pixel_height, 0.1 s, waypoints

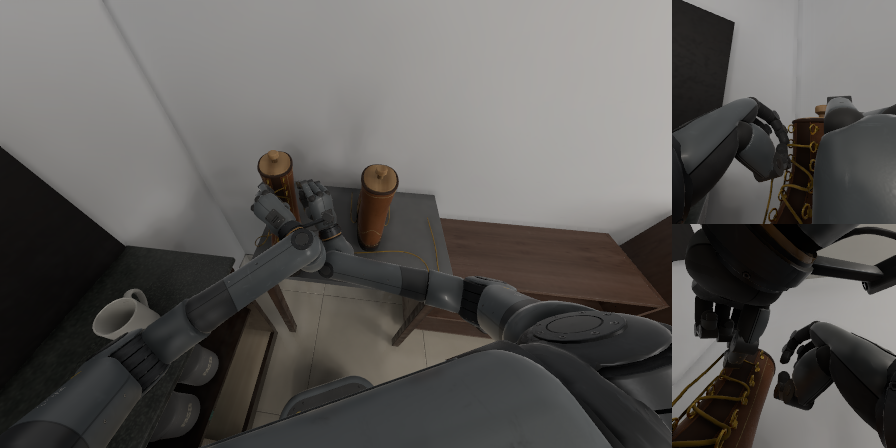R -100 414 486, -58 -11 81, 16 -99 -2, 3, tips 17 32 108, 25 60 109, 6 44 75, -13 40 66. L -181 417 463, -31 34 89, 68 74 -4, 0, tips 16 -40 108, 24 -50 109, 6 -45 65, -13 -42 58. Base. Camera 629, 0 76 65, 100 0 0

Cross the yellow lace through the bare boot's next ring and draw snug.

R299187215500500500501t500500500i500500500m500500500r500500499 L271192211500499500500t501495497i499504497m500500500r500500500 B500500500
